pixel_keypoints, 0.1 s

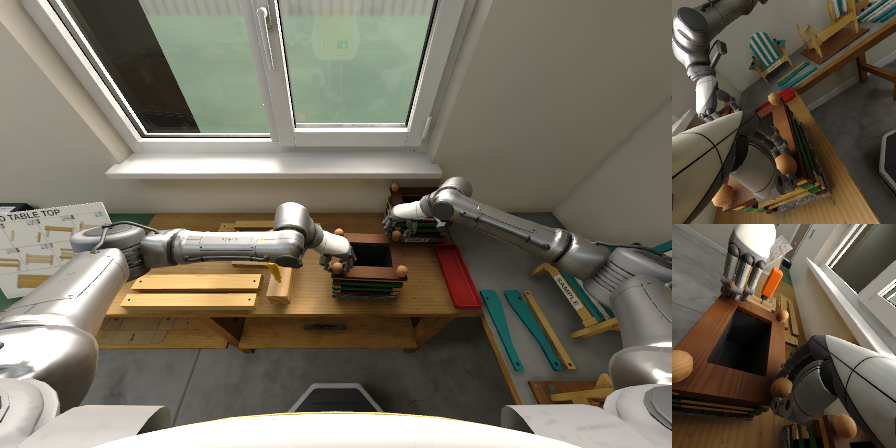R 208 38 762, 2 67 75, -92 -28 27, 23, tips 16 32 134, 25 72 135, 6 71 135, -11 68 132. L 3 134 678, -1 65 76, -99 8 -9, 24, tips 15 -31 134, 25 -71 135, 6 -71 135, -11 -68 131. Base. Head 0 49. Camera 786, 0 -66 -75

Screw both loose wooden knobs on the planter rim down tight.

R567479498562519497556511501t501514496i499492498m500496498r500500500 L501529503496562509505565494t501485496i499506498m500504499r500500500 E499500
